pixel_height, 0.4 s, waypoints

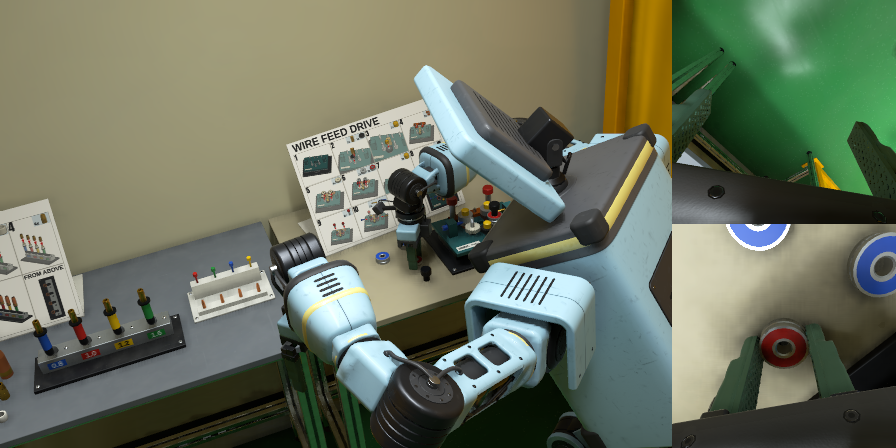R 38 1103 1491, 0 100 0, 30 0 95, 35. L -152 869 925, 0 100 0, -53 0 -85, 110. Base. Camera 1118, -8 54 83, 99 14 0

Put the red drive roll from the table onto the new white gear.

R418236079500511500465 B500500500
